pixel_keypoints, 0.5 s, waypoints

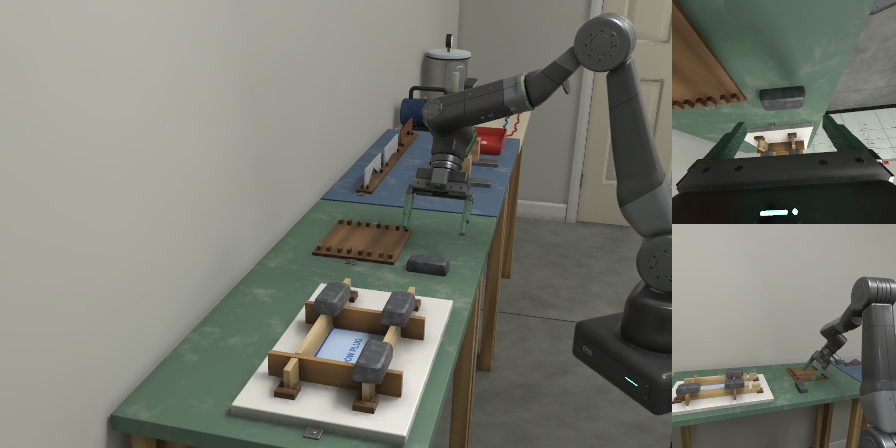R 205 4 1658, -22 93 -30, 94 12 -31, 110. Base. Camera 673, 1 -94 -35

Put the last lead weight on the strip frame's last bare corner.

R603463496562535496623548496
